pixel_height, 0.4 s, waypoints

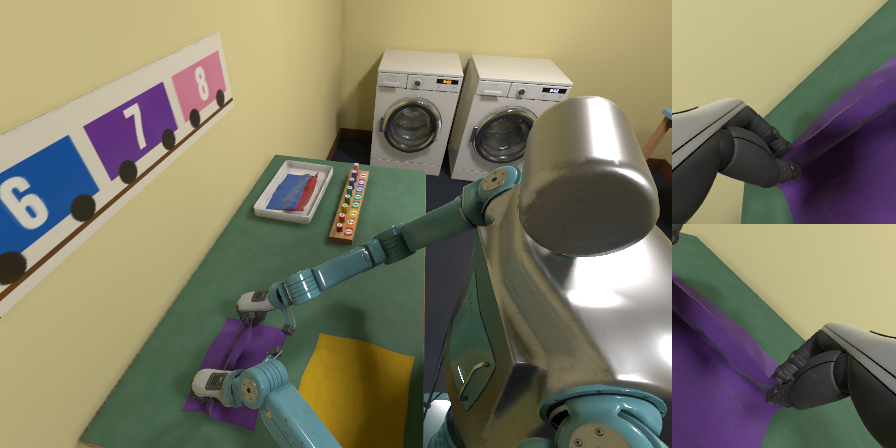R -220 779 492, -22 97 4, -96 -23 19, 0, tips 15 38 126, 21 52 126, 5 52 127. L -268 779 305, -23 97 4, 96 23 -18, 0, tips 15 -38 125, 21 -53 126, 4 -52 126. Base. Camera 818, 0 66 75, 100 -1 0

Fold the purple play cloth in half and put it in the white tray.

R248317061500500500501t502520493i499489495m500493497 L210391062500500500500t501482493i499513495m501506496
